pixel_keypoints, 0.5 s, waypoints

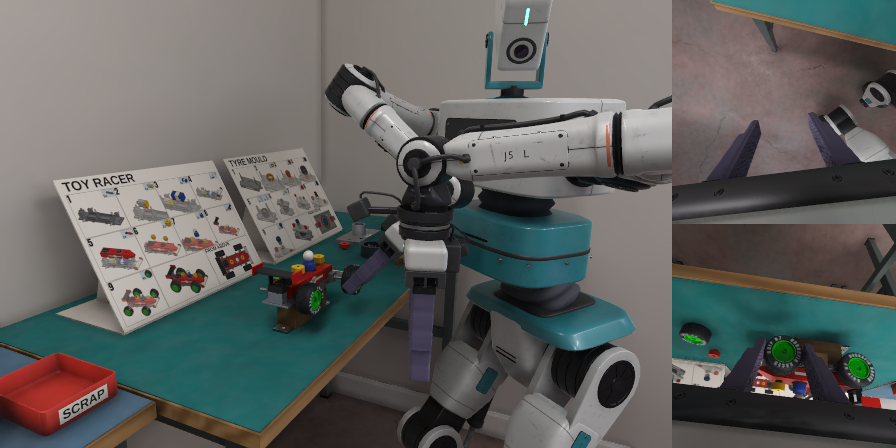R 43 111 966, -60 65 47, -46 20 -86, 56. L 109 175 664, -1 97 22, 12 -22 97, 73. Base. Camera 392, 1 -97 -22

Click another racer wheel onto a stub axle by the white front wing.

R555524505523575500509590509 L585566500 B500500500
